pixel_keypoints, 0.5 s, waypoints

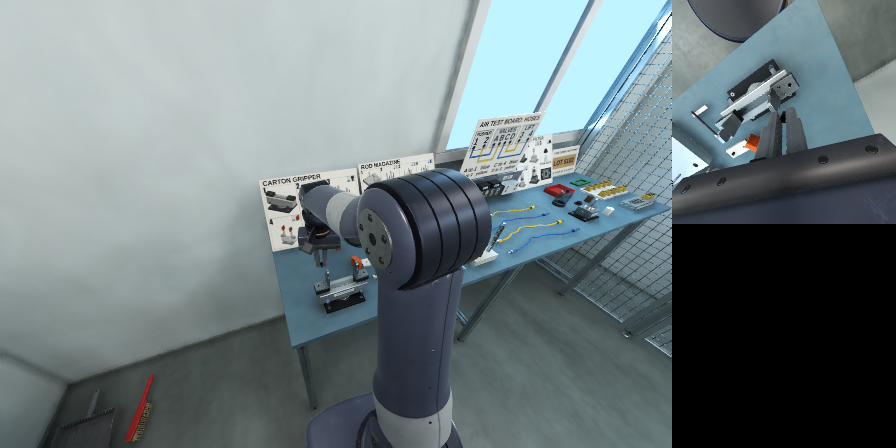R -43 112 662, 1 78 62, -100 5 -4, 8. Base. Camera 1550, 0 -78 -62

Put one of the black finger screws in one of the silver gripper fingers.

R478534536483575532478576529 B500500500
